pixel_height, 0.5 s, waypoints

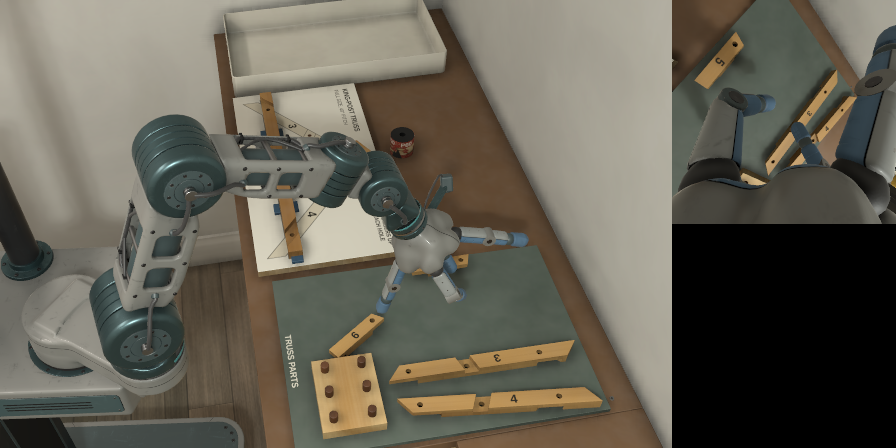R 173 984 794, 49 87 5, 15 -3 -99, 38, tips 0 -29 157, 124 0 138, 0 28 157, -124 0 138. Base. Camera 1115, -1 73 68, 100 2 0

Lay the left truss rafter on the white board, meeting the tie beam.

R482326100494500543501t500500500i501500499m500500500r500500500 B500500500
